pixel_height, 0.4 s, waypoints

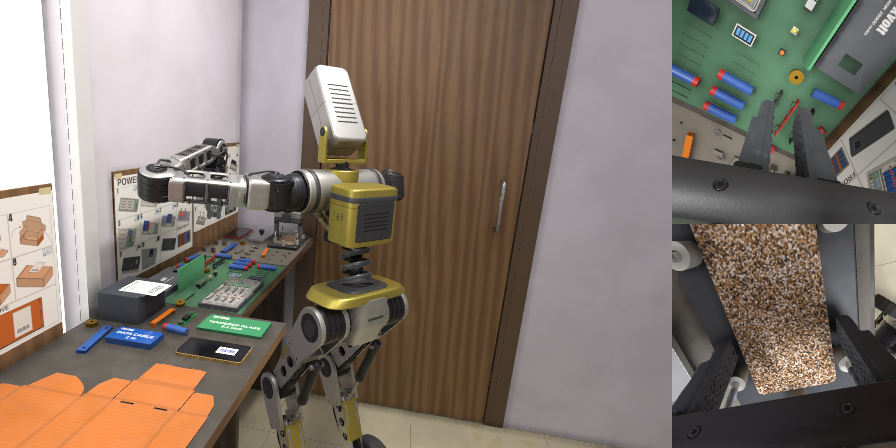R -169 489 1776, 0 100 1, 98 0 -18, 85. L -365 313 1356, 0 100 0, -99 0 -14, 18. Base. Camera 515, 2 23 97, 100 -7 0

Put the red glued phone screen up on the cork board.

R289225079500500500500 B500500500
